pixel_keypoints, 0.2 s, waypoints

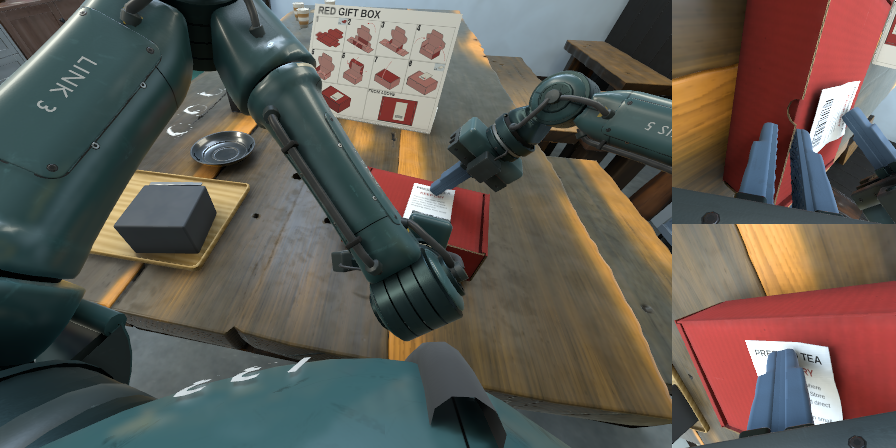R 189 -68 514, -49 43 76, 78 59 17, 0. L 128 32 431, 30 -13 95, 24 -95 -20, 12. Base. Head 18 47. Camera 417, 0 -69 -73

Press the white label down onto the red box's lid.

R659387512595442508604454510 L575578572579533556573559554 B499500500
